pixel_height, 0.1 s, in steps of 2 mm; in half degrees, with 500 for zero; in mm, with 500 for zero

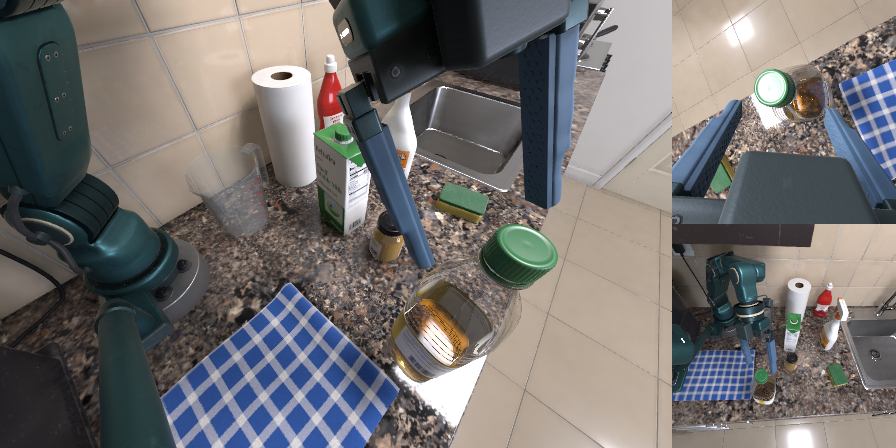R 96 122 105, 44 86 -25, -88 36 -31, 77. Camera 1311, 0 77 64, 100 0 0

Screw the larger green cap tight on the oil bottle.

R460200594481496499503
